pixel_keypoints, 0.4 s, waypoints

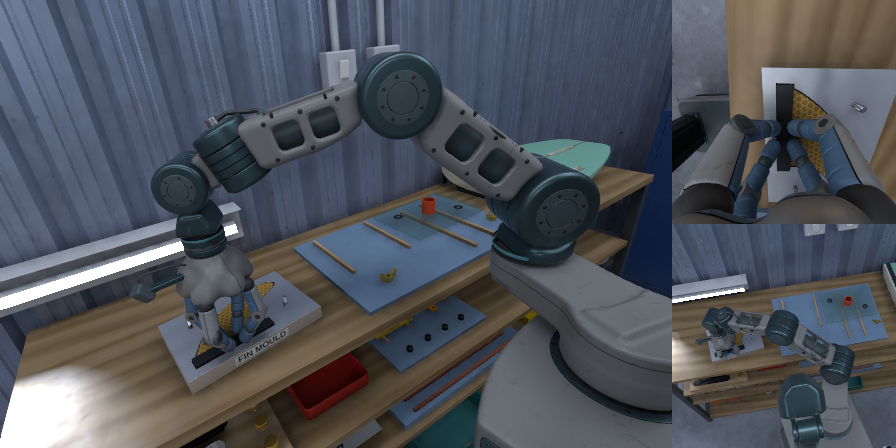R -169 178 585, 10 89 44, 9 -45 89, 19, tips 0 -19 158, 20 0 158, 0 19 159, -20 0 158. Base. Camera 445, -10 -90 -43

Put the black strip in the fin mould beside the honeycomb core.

R375557488391659501396643479t500515492i479500489m500479488r520500489 B500500500
